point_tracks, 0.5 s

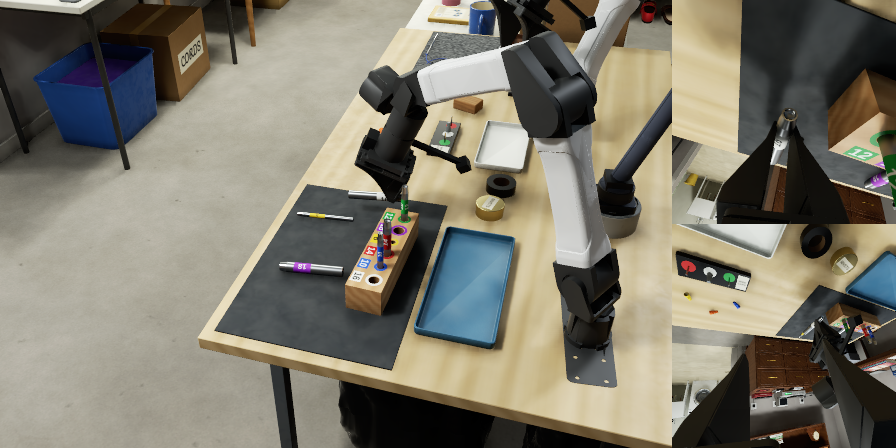R 342 -322 1315, -51 78 35, 32 56 -77, 75. L 108 -54 1296, -31 63 71, -24 68 -70, 15. Camera 790, -4 -80 -60
0: (555.4, -4.2, 1.273)
1: (503.1, 43.8, 1.352)
2: (529.0, 62.3, 1.279)
10: (418.1, 148.4, 1.210)
11: (391.1, 199.9, 1.284)
12: (394.5, 187.8, 1.308)

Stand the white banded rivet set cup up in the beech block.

0: (555.3, -4.2, 1.273)
1: (503.1, 43.8, 1.352)
2: (529.0, 62.2, 1.279)
10: (394.2, 139.7, 1.095)
11: (378.5, 185.3, 1.194)
12: (371.4, 173.8, 1.202)
